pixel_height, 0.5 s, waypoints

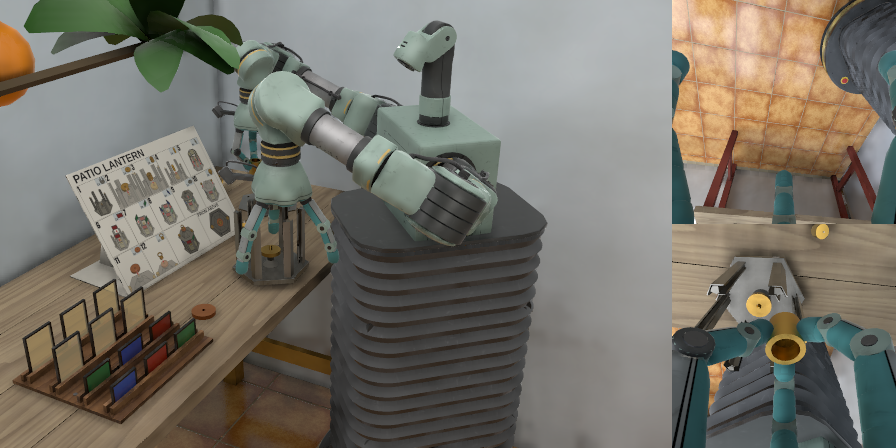R -182 603 1601, -1 100 1, 76 -1 65, 22, tips 0 -18 145, 17 10 145, -17 10 145. L -78 532 1031, 0 100 0, -26 0 97, 142, tips 0 82 147, 71 -41 147, -71 -41 147. Base. Camera 854, 1 43 90, 100 -1 0

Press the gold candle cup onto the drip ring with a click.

R268190210498504500502t500530479i462478466m537478467 L282248322500500500500 B500500500
